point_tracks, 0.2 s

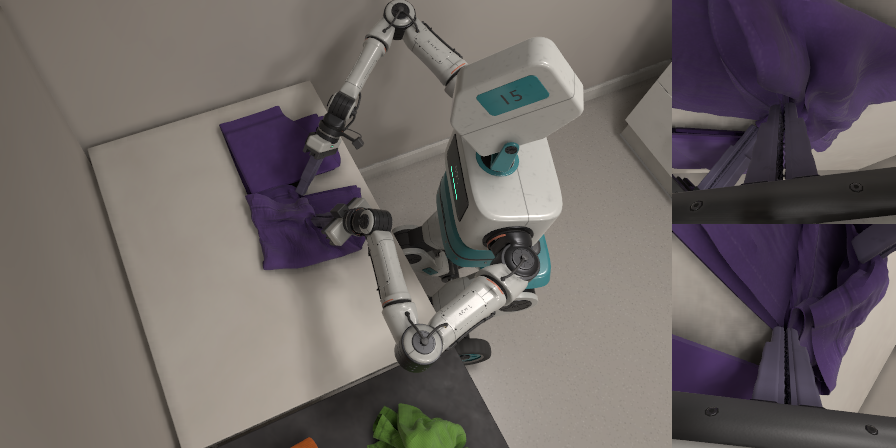R -95 -97 1636, -43 82 39, -38 22 -90, 2. L -48 -11 1560, -54 -3 84, -64 66 -39, 3. Base. Camera 2243, 6 -46 -89
0: (318.6, 151.1, 1.589)
1: (302.5, 187.7, 1.646)
2: (299.1, 189.0, 1.626)
10: (341.8, 220.1, 1.459)
11: (314.2, 221.9, 1.555)
12: (320.0, 216.1, 1.564)
base: (0.000, 0.000, 0.000)

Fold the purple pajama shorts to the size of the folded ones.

0: (317.3, 148.1, 1.590)
1: (302.5, 185.6, 1.645)
2: (299.6, 187.0, 1.626)
10: (341.8, 220.1, 1.459)
11: (314.4, 221.7, 1.556)
12: (319.8, 216.3, 1.564)
